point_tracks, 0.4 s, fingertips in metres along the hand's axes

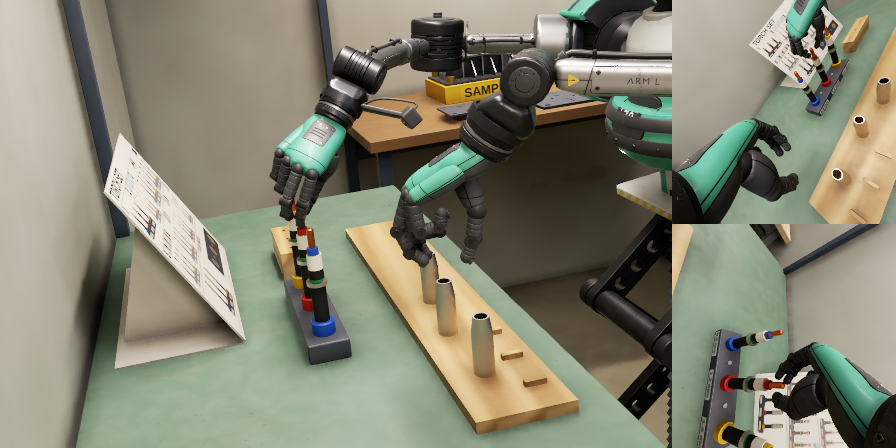R -51 -19 1166, -28 83 49, -42 35 -84, 18, tips 15 31 124, 24 63 126, 6 64 125, -10 40 66, -22 39 60. L 124 32 912, 13 94 32, 94 -1 -34, 34, tips 15 -22 124, 24 -71 125, 6 -71 125, -10 -40 66, -21 -39 59. Base. Camera 519, -12 -94 -32
0: (322.2, 137.5, 1.107)
1: (305.8, 205.8, 1.181)
2: (293.9, 214.4, 1.150)
3 thumb: (0.015, 0.031, 0.124)
4 index: (0.024, 0.063, 0.126)
5 middle: (0.006, 0.064, 0.125)
6 ring: (-0.010, 0.040, 0.066)
7 little: (-0.022, 0.039, 0.060)
10: (434.8, 149.0, 0.874)
11: (467.7, 251.1, 0.903)
12: (420.9, 251.3, 0.921)
13 thumb: (0.015, -0.022, 0.124)
14 index: (0.024, -0.071, 0.125)
15 middle: (0.006, -0.071, 0.125)
16 ring: (-0.010, -0.040, 0.066)
17 little: (-0.021, -0.039, 0.059)
base: (0.000, 0.000, 0.000)

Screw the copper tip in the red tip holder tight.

0: (345.1, 149.6, 1.109)
1: (305.6, 207.0, 1.182)
2: (296.3, 215.6, 1.149)
3 thumb: (0.015, 0.030, 0.124)
6 ring: (-0.010, 0.040, 0.065)
7 little: (-0.021, 0.039, 0.060)
10: (434.9, 149.4, 0.874)
11: (467.8, 251.5, 0.902)
12: (420.9, 251.6, 0.921)
14 index: (0.024, -0.072, 0.125)
16 ring: (-0.010, -0.041, 0.065)
17 little: (-0.022, -0.039, 0.059)
